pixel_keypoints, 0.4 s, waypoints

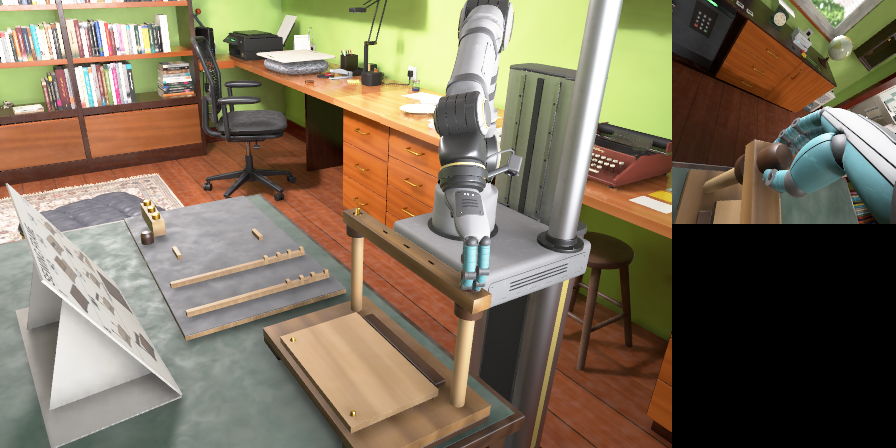R 179 69 741, 0 90 43, -7 43 -90, 21, tips 12 24 104, 20 59 105, 5 56 105. Base. Camera 620, 0 -91 -42

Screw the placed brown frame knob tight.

R643450499639570483628580511t502512497i499493498m500495498 B500500500
